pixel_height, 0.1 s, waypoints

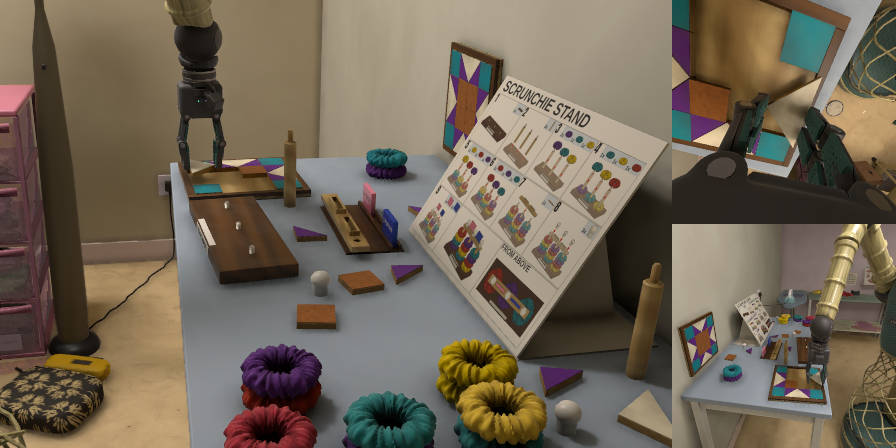R -251 423 1443, 0 100 0, -96 0 -28, 49. Base. Camera 474, 1 36 93, 100 -3 0

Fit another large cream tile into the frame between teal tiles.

R201158048501500500496 B500500500
